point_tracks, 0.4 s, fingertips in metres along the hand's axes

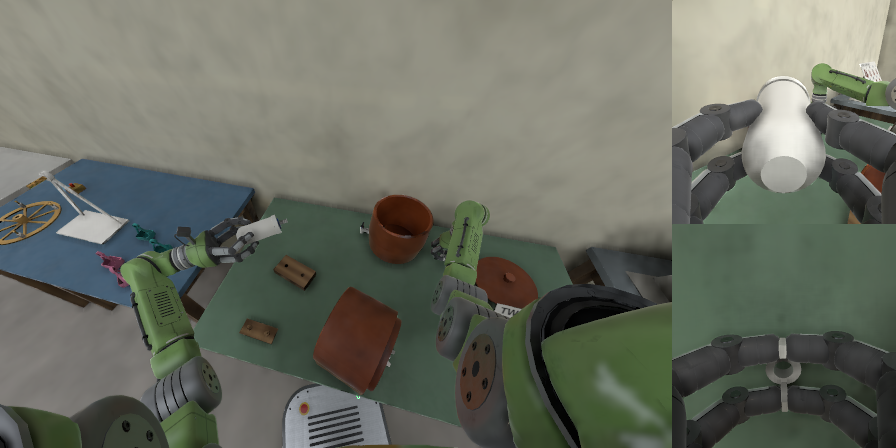R 425 131 893, 0 64 77, -96 -22 18, 0, tips 19 -8 130, 18 7 130, -18 7 130, -18 -8 131. L -227 26 590, 92 -35 19, 39 69 -61, 26, tips 18 21 145, 18 -21 145, -18 -22 145, -18 22 145. Base. Head -10 50. Camera 798, 0 -64 -77
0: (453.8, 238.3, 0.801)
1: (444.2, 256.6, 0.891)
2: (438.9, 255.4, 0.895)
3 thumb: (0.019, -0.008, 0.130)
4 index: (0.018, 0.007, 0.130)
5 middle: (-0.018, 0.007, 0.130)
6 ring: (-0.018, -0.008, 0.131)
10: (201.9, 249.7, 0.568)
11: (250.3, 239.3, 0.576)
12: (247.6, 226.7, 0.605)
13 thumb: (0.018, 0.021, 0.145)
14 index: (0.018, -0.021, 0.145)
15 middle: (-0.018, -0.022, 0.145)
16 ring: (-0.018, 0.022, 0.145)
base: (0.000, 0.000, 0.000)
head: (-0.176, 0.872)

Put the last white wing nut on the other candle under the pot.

0: (454.5, 237.4, 0.797)
1: (444.6, 255.2, 0.889)
2: (439.6, 255.3, 0.889)
3 thumb: (0.018, 0.010, 0.115)
4 index: (0.018, -0.020, 0.107)
5 middle: (-0.018, -0.020, 0.105)
6 ring: (-0.018, 0.020, 0.105)
10: (201.9, 249.7, 0.567)
11: (250.9, 238.4, 0.590)
12: (246.9, 227.5, 0.591)
13 thumb: (0.017, -0.008, 0.132)
14 index: (0.022, 0.021, 0.120)
15 middle: (-0.014, 0.022, 0.117)
16 ring: (-0.014, -0.022, 0.119)
